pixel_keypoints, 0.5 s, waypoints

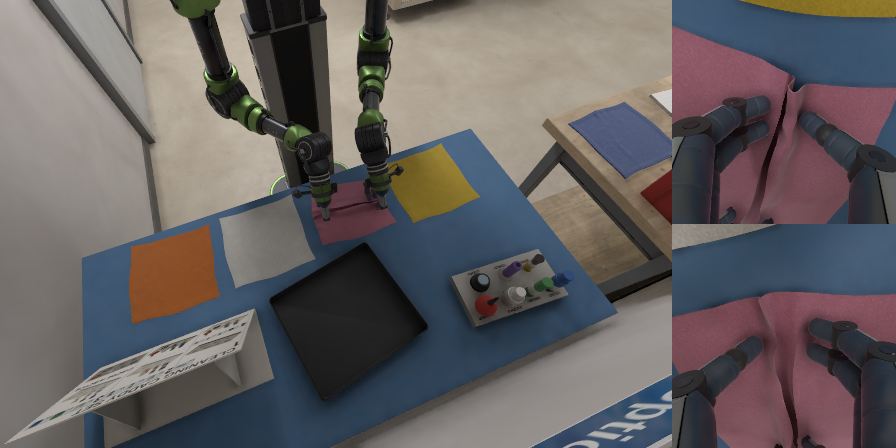R -38 -44 1044, 3 46 89, -21 -86 46, 37, tips 0 -26 146, 12 28 147, -12 26 147. L 128 -76 1057, 3 47 88, 39 81 -44, 24, tips 0 22 146, 12 -19 146, -12 -19 146. Base. Camera 1738, -3 -47 -88

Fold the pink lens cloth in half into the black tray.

R485449502488486507487472498t500511498i500490498m500491499 L541432501540470504536458499t500493498i500504499m500504499 B500500500
